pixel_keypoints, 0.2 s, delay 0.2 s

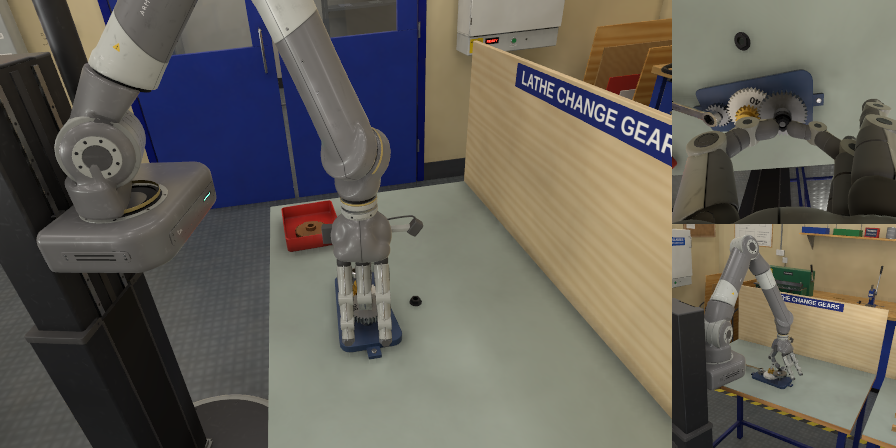R 54 129 821, 9 85 51, -4 52 -85, 9, tips 0 -19 158, 30 108 170, 0 14 160, -30 101 174. Base. Camera 619, -9 -86 -51

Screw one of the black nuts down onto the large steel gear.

R523522503532600493523607513t500504497i500500500m500491495r500506496
